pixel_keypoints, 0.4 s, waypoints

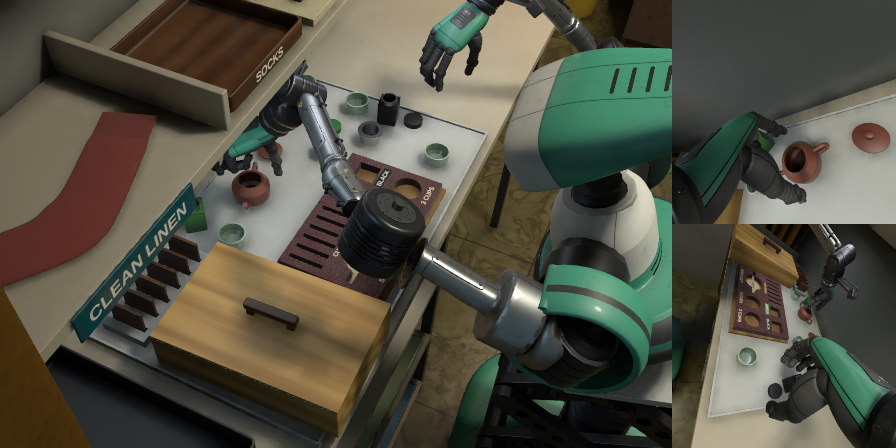R 225 -282 1446, -1 65 76, -83 42 -37, 62, tips 15 9 124, 21 85 126, 4 85 125, -12 86 122, -28 88 109. L -159 -103 1386, -1 66 75, 100 7 -5, 88, tips 15 6 124, 24 -95 127, 6 -99 125, -10 -40 66, -22 -39 59. Base. Camera 1866, 0 -65 -76

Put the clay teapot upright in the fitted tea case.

R624200500t500500500i500500500m500500500r500500500l500500500 L408342500440419501385413501t500496500i501493498m500503500r500500500l500500500
